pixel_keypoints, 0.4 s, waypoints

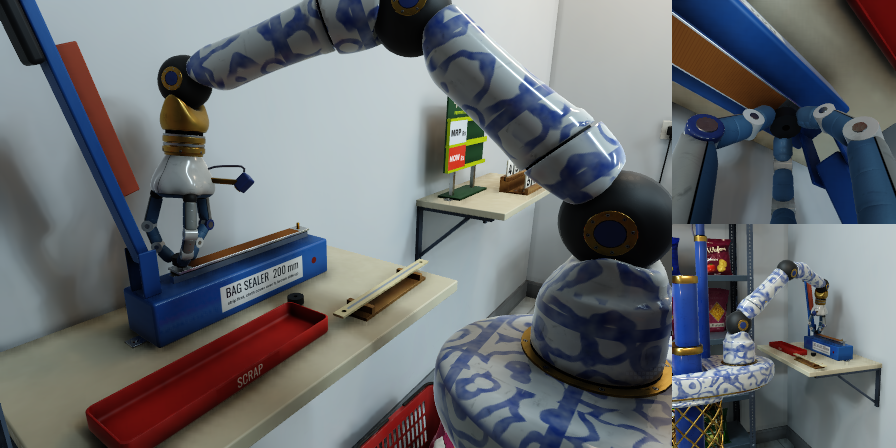R -234 45 673, -8 98 16, -46 11 -88, 21, tips 0 -17 146, 15 12 146, -17 9 146. Base. Camera 1194, -1 -96 -29

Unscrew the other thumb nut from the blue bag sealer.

R348424500345538491347545510t500515493i483484488m521491488 B500500500
